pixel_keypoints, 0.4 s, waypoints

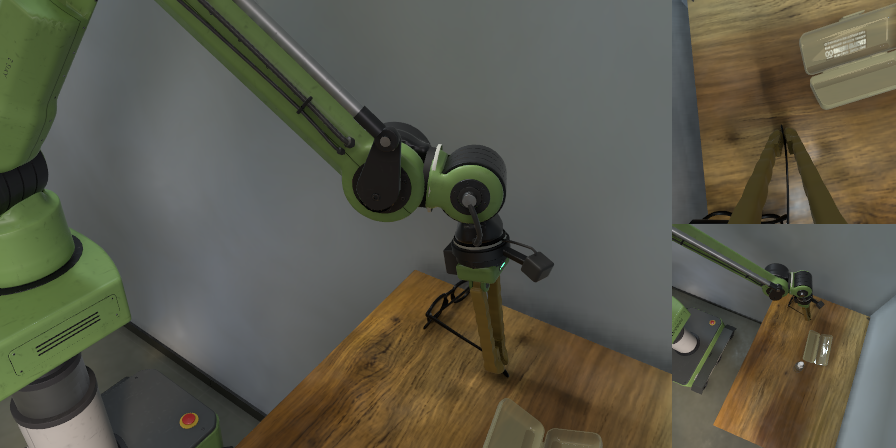R 217 182 697, 22 90 38, -57 43 -69, 2. Camera 551, 0 -85 -53

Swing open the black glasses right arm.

R645588497657697491651708496
